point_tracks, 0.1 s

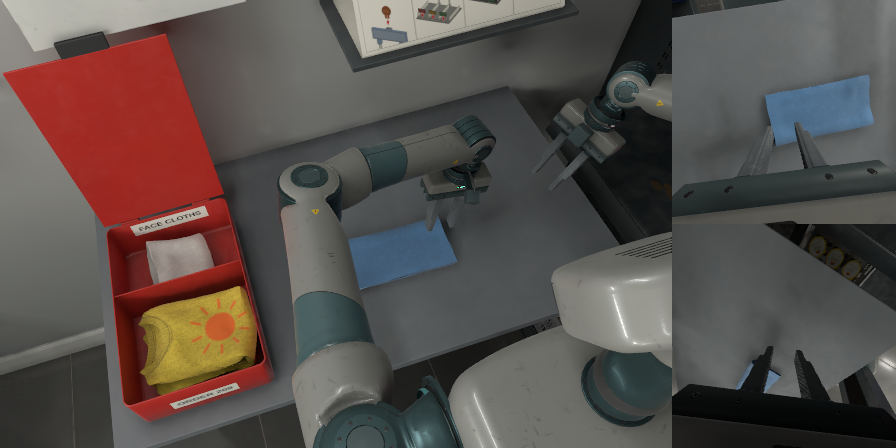R 454 -103 1211, -32 58 75, 61 73 -31, 40. L 230 -4 1235, -6 58 81, -97 16 -19, 40. Base. Camera 1126, -6 -55 -83
0: (581.1, 136.7, 1.121)
1: (535.1, 165.6, 1.220)
2: (555.1, 185.1, 1.202)
10: (452.1, 186.7, 1.137)
11: (426.6, 223.2, 1.229)
12: (452.0, 218.9, 1.240)
base: (0.000, 0.000, 0.000)

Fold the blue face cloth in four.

0: (581.1, 136.7, 1.122)
1: (535.1, 165.6, 1.221)
2: (555.1, 185.1, 1.202)
10: (452.8, 192.0, 1.153)
11: (427.5, 227.8, 1.244)
12: (452.6, 223.5, 1.256)
